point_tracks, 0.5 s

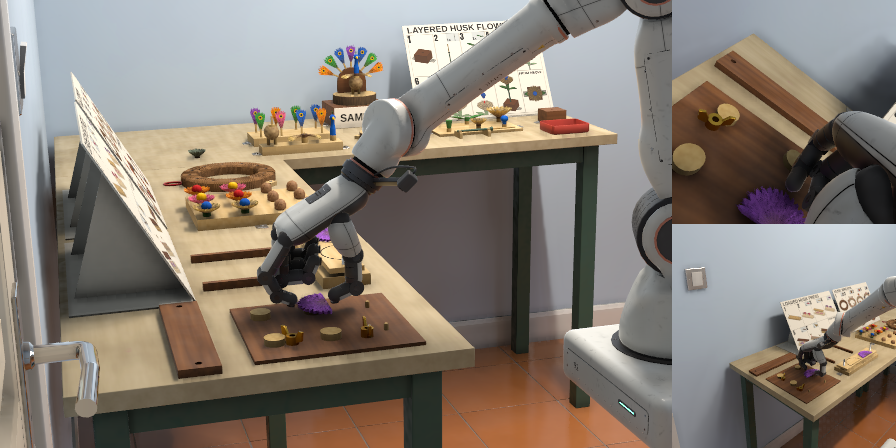R -35 121 1667, 1 96 26, -98 7 -21, 27, tips 24 33 155, 24 100 156, 9 61 105, -14 57 94, -30 56 84. Base. Camera 562, -3 -96 -26
0: (310.5, 226.3, 1.636)
1: (326.9, 302.7, 1.672)
2: (296.2, 305.2, 1.663)
3: (0.024, 0.033, 0.155)
4: (0.024, 0.100, 0.156)
5: (0.009, 0.061, 0.105)
6: (-0.014, 0.057, 0.094)
7: (-0.030, 0.056, 0.084)
base: (0.000, 0.000, 0.000)

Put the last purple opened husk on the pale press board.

0: (310.6, 226.4, 1.636)
1: (323.6, 303.1, 1.671)
2: (299.2, 305.0, 1.663)
3: (0.024, 0.040, 0.155)
4: (0.024, 0.095, 0.156)
5: (0.009, 0.062, 0.105)
